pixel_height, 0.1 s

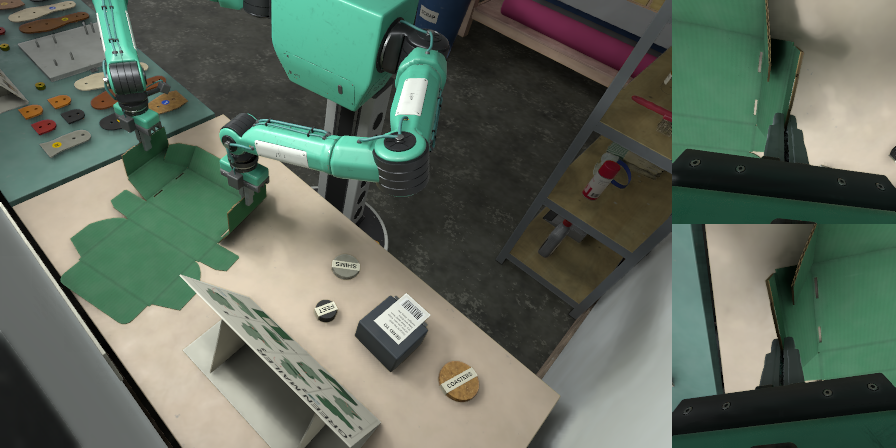R -432 861 955, -1 100 1, 87 1 -50, 2. L -135 857 779, 2 100 -1, 87 -2 -50, 2. Base. Camera 987, 8 76 64, 99 -11 0

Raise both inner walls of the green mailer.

R141146107500499499498 L253207109501500501498 B500500500
